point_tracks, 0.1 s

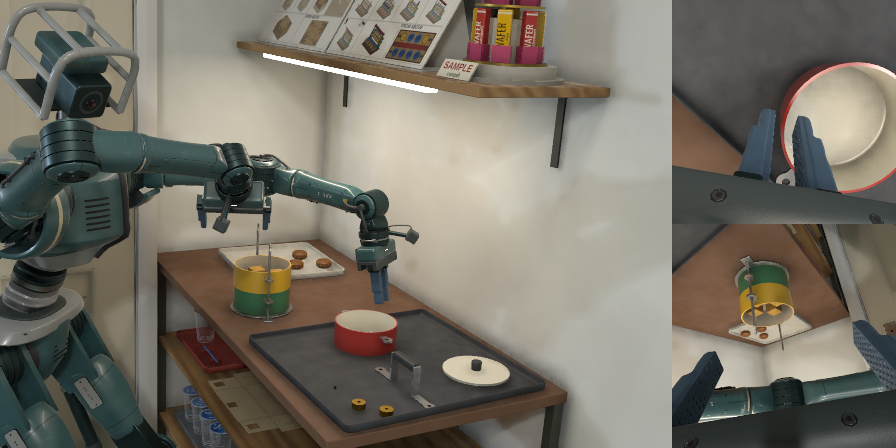R -201 -4 1677, -9 49 87, -100 -3 -9, 110. L 101 162 1878, 12 98 16, -46 20 -87, 17. Base. Camera 725, 5 -97 -26
0: (233.0, 189.4, 1.573)
1: (266.6, 222.0, 1.683)
2: (200.6, 220.0, 1.671)
10: (374.6, 243.2, 1.859)
11: (377.1, 298.2, 1.862)
12: (383.9, 293.7, 1.894)
base: (0.000, 0.000, 0.000)

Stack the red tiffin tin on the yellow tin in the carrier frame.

0: (233.0, 189.4, 1.573)
1: (266.5, 222.0, 1.683)
2: (200.6, 220.0, 1.671)
10: (373.2, 251.1, 1.864)
11: (375.7, 305.9, 1.868)
12: (382.5, 301.3, 1.900)
